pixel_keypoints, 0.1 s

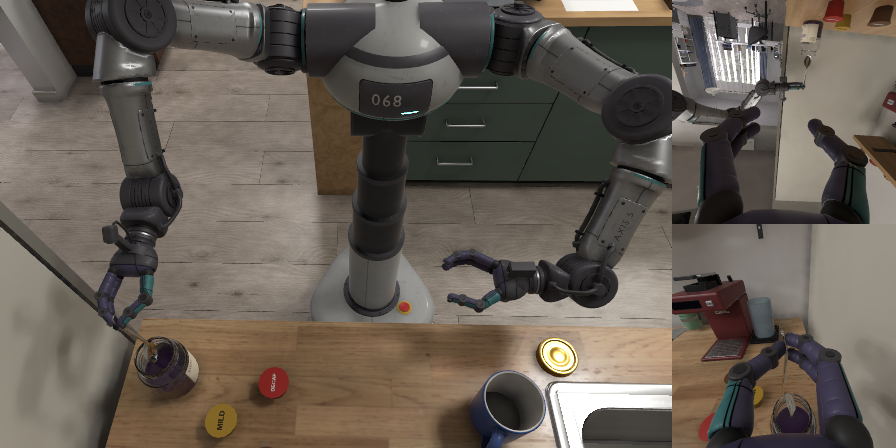R -255 113 534, -3 88 -48, -100 -1 4, 0, tips 0 -3 96, 8 5 97, -8 5 97. L 158 76 614, -100 1 7, -3 82 -57, 39, tips 0 26 96, 8 -25 97, -8 -25 97. Camera 1629, -3 -57 -82

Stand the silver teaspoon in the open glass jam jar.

R313522526302654533282653533t500515491i500488494m500487493 L705582500618614498612552502t500500500i500500500m500500500
